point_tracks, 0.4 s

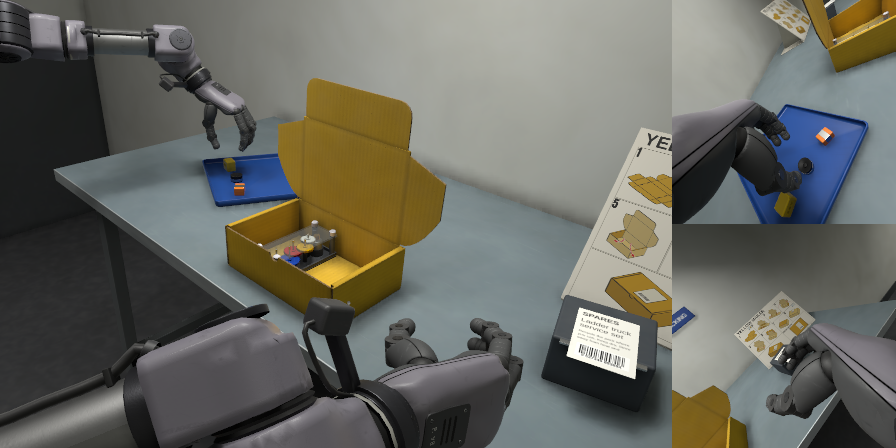R 93 96 476, 7 -21 98, 99 10 -5, 47, tips 15 16 125, 23 78 125, 5 78 125, -14 78 122, -35 79 110. L -240 -180 1226, 4 89 45, -98 -5 18, 48, tips 15 -15 124, 23 -78 125, 5 -78 125, -14 -79 122, -35 -79 110. Base. Camera 1317, 4 -88 -47
0: (464.2, 406.8, 0.359)
1: (403.6, 328.6, 0.477)
2: (480.3, 336.9, 0.474)
3: (0.015, 0.016, 0.125)
4: (0.023, 0.078, 0.125)
5: (0.005, 0.078, 0.125)
6: (-0.014, 0.078, 0.122)
7: (-0.035, 0.079, 0.110)
10: (221.7, 89.5, 1.172)
11: (214.5, 142.5, 1.232)
12: (242.8, 143.3, 1.220)
13: (0.015, -0.015, 0.124)
14: (0.023, -0.078, 0.125)
15: (0.005, -0.078, 0.125)
16: (-0.014, -0.079, 0.122)
17: (-0.035, -0.079, 0.110)
base: (0.000, 0.000, 0.000)

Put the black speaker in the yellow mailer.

0: (464.5, 406.9, 0.358)
1: (403.7, 328.6, 0.477)
2: (480.4, 336.9, 0.474)
3: (0.015, 0.015, 0.125)
4: (0.023, 0.078, 0.126)
5: (0.005, 0.078, 0.126)
6: (-0.013, 0.078, 0.122)
10: (224.3, 90.2, 1.186)
11: (216.7, 142.5, 1.246)
12: (245.1, 143.3, 1.235)
